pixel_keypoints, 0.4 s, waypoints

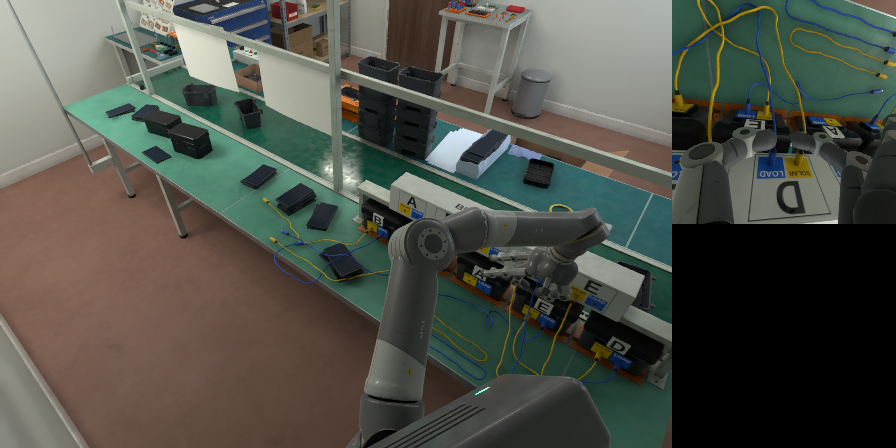R 532 179 1131, -2 60 80, -83 -45 32, 17, tips 0 -21 158, 30 125 157, 0 19 160, -30 125 157. Base. Camera 1868, -3 -74 -68

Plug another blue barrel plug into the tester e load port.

R678533512666572514655569505t500500500i500501500m500500500r500500500 B500500500
